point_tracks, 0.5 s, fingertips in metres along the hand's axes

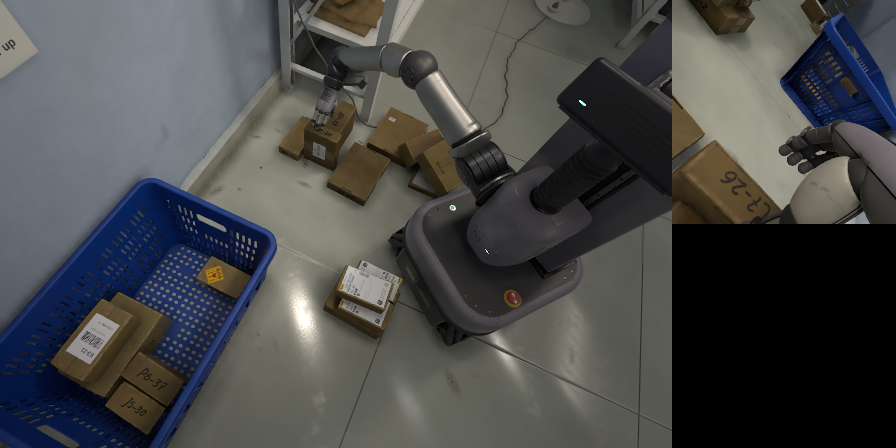R -33 -341 1161, -10 45 89, -45 77 -45, 66, tips 13 0 104, 17 78 105, 4 78 105, -10 79 102. Base. Camera 1104, 10 -45 -89
0: (328.2, 93.2, 1.055)
1: (330.9, 113.2, 1.180)
2: (319.1, 129.6, 1.142)
3 thumb: (0.013, 0.000, 0.104)
4 index: (0.017, 0.078, 0.105)
5 middle: (0.004, 0.078, 0.105)
6 ring: (-0.010, 0.079, 0.102)
base: (0.000, 0.000, 0.000)

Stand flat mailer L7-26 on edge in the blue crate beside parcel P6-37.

0: (326.8, 107.6, 1.107)
1: (329.6, 125.1, 1.233)
2: (318.3, 141.2, 1.195)
4 index: (0.017, 0.079, 0.105)
5 middle: (0.004, 0.079, 0.105)
